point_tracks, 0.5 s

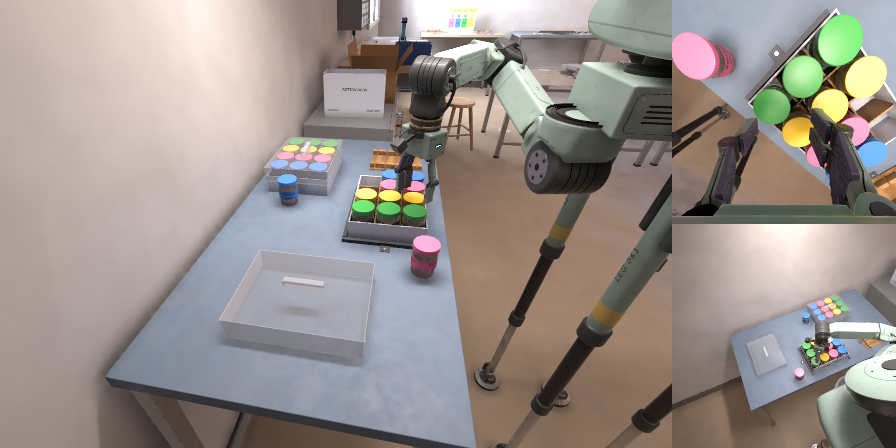R 186 -81 764, 1 81 59, -57 -47 67, 66. Base. Camera 506, -1 -82 -58
0: (422.0, 138.9, 0.693)
1: (428.8, 195.9, 0.735)
2: (401.7, 181.0, 0.793)
base: (0.000, 0.000, 0.000)

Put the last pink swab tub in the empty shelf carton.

0: (435.3, 165.2, 0.605)
1: (442.3, 228.5, 0.646)
2: (410.7, 209.2, 0.704)
